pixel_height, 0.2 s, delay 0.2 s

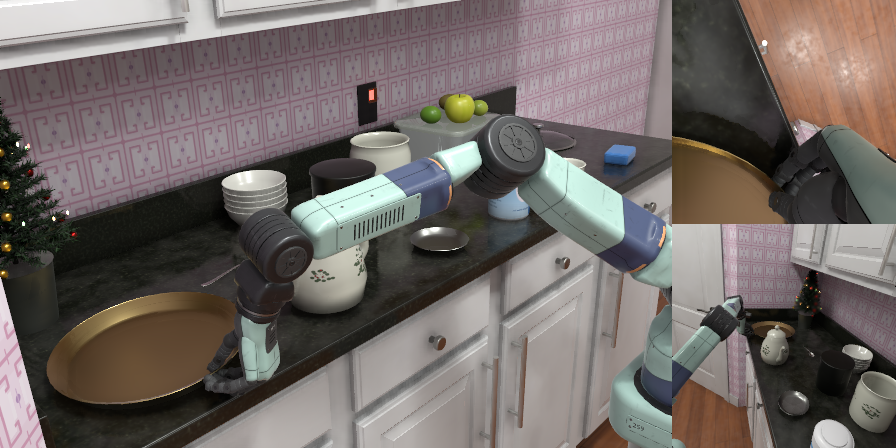R -198 551 825, -81 54 24, 51 84 -19, 0, tips 16 41 124, 21 56 126, 4 52 125, -12 45 119, -28 50 110. Camera 583, -2 38 93, 100 5 0

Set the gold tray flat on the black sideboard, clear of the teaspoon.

R218374023496498476500t497530484i498477489m501494497r501500500l500500500
